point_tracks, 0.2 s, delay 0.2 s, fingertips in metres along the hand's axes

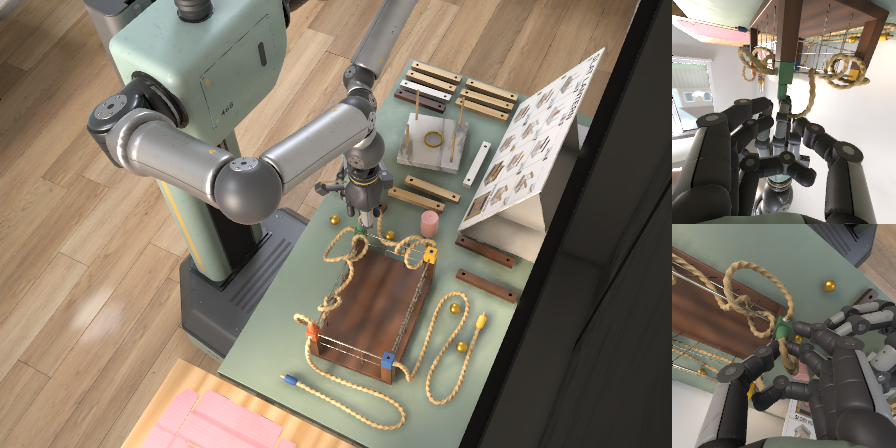R 58 -15 1514, 3 53 85, -16 -83 53, 0, tips 0 -10 145, 23 19 147, 0 7 146, -23 -21 97. L 56 -68 1551, 0 87 -49, 100 -2 -3, 23, tips 0 21 145, 23 -25 146, 0 -19 147, -23 22 97. Base. Camera 1442, -6 -52 -85
0: (362.8, 183.0, 1.412)
1: (363.5, 219.9, 1.509)
2: (361.7, 212.0, 1.519)
3 thumb: (0.000, -0.010, 0.145)
4 index: (0.023, 0.019, 0.147)
5 middle: (0.000, 0.007, 0.146)
6 ring: (-0.023, -0.021, 0.097)
10: (360.1, 145.6, 1.609)
11: (371.0, 191.3, 1.550)
12: (351.1, 191.6, 1.552)
13 thumb: (0.000, 0.021, 0.145)
14 index: (0.023, -0.025, 0.146)
15 middle: (0.000, -0.019, 0.147)
16 ring: (-0.023, 0.022, 0.097)
base: (0.000, 0.000, 0.000)

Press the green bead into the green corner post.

0: (362.8, 182.9, 1.408)
1: (363.3, 220.1, 1.505)
2: (361.6, 212.2, 1.515)
3 thumb: (0.000, -0.011, 0.145)
5 middle: (0.000, -0.009, 0.137)
6 ring: (-0.023, -0.021, 0.098)
10: (360.2, 146.0, 1.609)
11: (371.1, 191.7, 1.550)
12: (351.2, 192.1, 1.552)
13 thumb: (0.000, 0.021, 0.144)
14 index: (0.023, -0.024, 0.146)
15 middle: (0.000, -0.020, 0.147)
16 ring: (-0.023, 0.022, 0.098)
